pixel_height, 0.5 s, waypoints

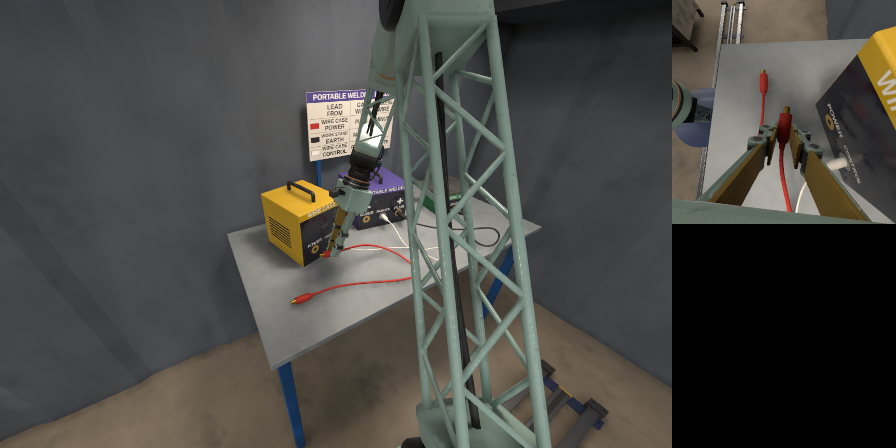R -7 551 703, -30 93 -20, -36 8 93, 23. Base. Camera 678, 0 54 84, 100 0 0

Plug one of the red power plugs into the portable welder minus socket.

R346235143502544499477 B500500501
